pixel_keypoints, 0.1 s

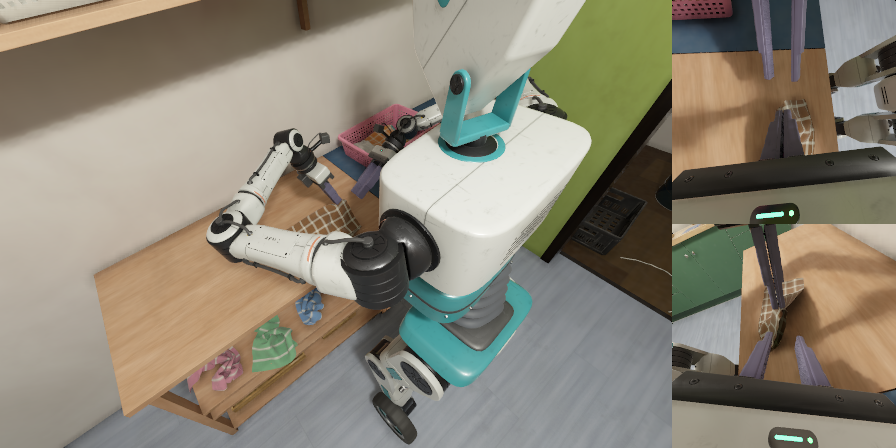R 74 -105 997, -60 79 14, -29 -37 88, 40. L 0 -80 960, 47 51 72, 59 42 -69, 2. Base. Camera 773, -9 -66 -75

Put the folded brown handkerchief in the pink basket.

R539417509521465497513458507 L480427500500462503498461496 B500500500
